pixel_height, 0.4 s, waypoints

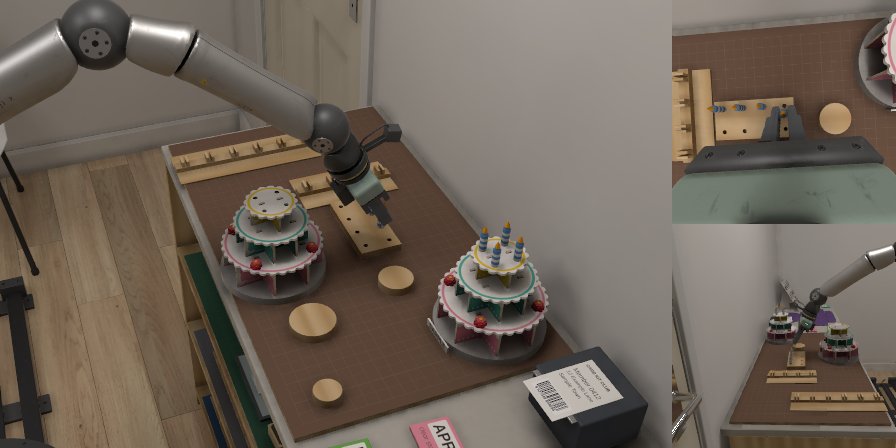R 88 916 1195, 44 88 18, 38 0 -92, 11. Base. Camera 1004, 1 62 79, 100 -1 0

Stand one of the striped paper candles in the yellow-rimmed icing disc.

R316176197500471500497 B500500500
